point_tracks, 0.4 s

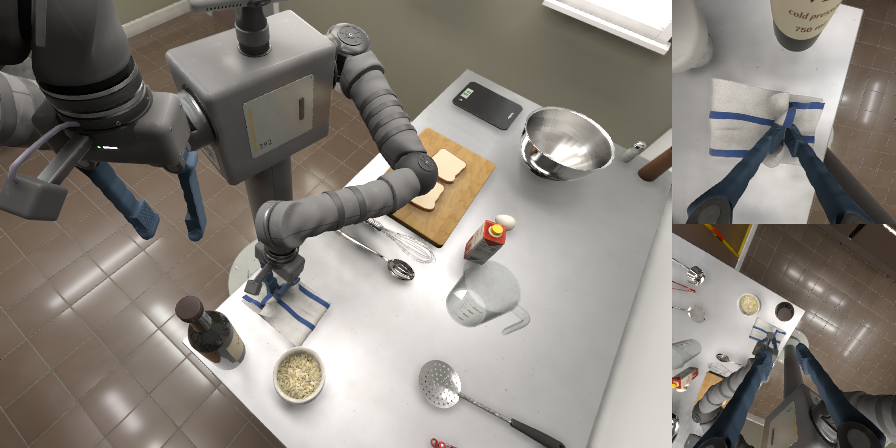R -190 -1 399, -8 57 82, -100 -4 -7, 38. L -140 157 809, -18 63 76, -80 -54 26, 3. Camera 815, 8 -52 -85
0: (127.5, 143.6, 0.301)
1: (196.2, 223.1, 0.401)
2: (144.6, 220.9, 0.398)
10: (278.1, 262.0, 0.718)
11: (271.6, 286.9, 0.812)
12: (279.0, 292.8, 0.806)

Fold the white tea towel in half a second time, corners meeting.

10: (290.6, 259.9, 0.658)
11: (281.7, 286.8, 0.752)
12: (290.4, 293.5, 0.746)
